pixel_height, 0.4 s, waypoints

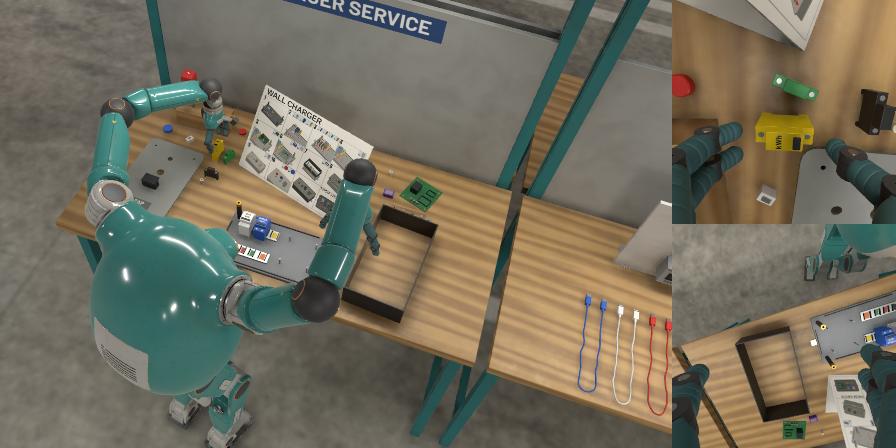R 140 1319 904, 0 100 0, -83 0 55, 126, tips 0 -75 146, 12 74 147, -12 74 147. L -272 1663 1506, 0 100 0, -32 0 -95, 71, tips 0 45 145, 12 -43 146, -12 -43 146. Base. Camera 1737, 6 81 58, 100 -8 0

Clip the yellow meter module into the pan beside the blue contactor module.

L216145045500500500501t500500499i500499500 B500500500
